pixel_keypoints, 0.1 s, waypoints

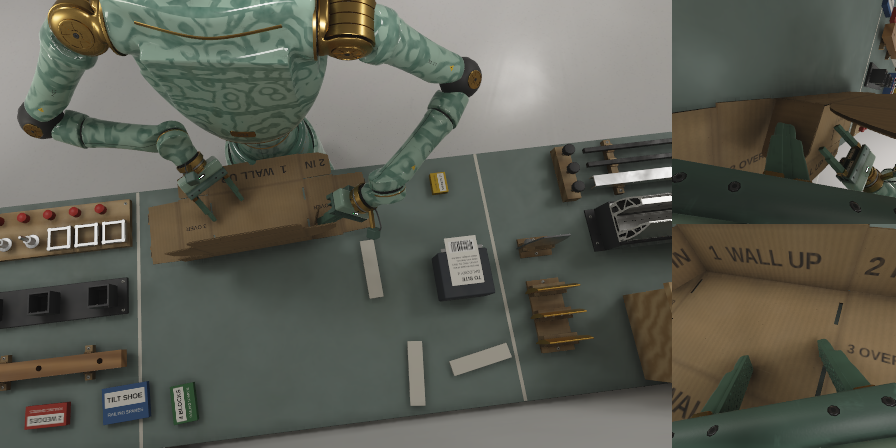R -283 -45 1191, 48 72 51, -77 62 -15, 75. L -32 -6 1145, -70 38 61, -70 -18 -69, 0. Base. Camera 1160, 0 -25 -97

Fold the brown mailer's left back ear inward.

R360421505404457506375491506 L503462500466494496472496496 B500500500
